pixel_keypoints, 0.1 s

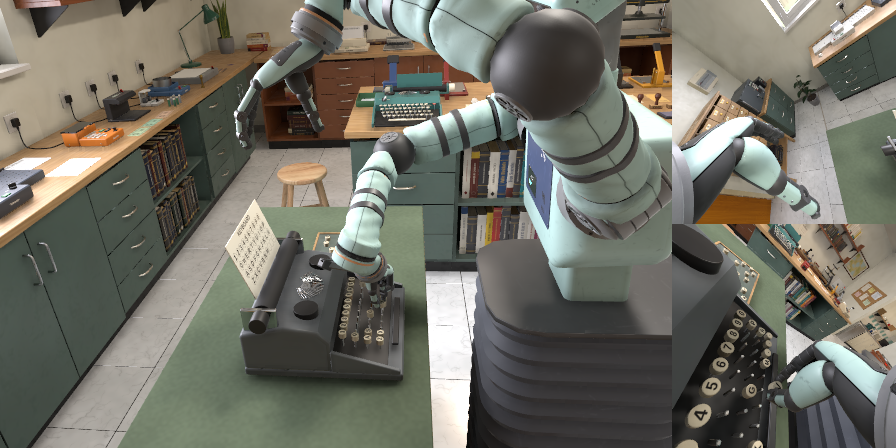R 95 161 1107, 7 88 46, 57 -41 71, 4, tips 14 26 105, 14 49 106, 6 37 56. L -69 -120 683, 7 89 46, 92 -24 32, 81, tips 13 10 103, 18 -89 104, 3 -90 105. Base. Camera 746, -7 -89 -46

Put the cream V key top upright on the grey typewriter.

R543548490543625492546618489t500506498i501494498m500500501 L435216500482351500409372500 B500500500
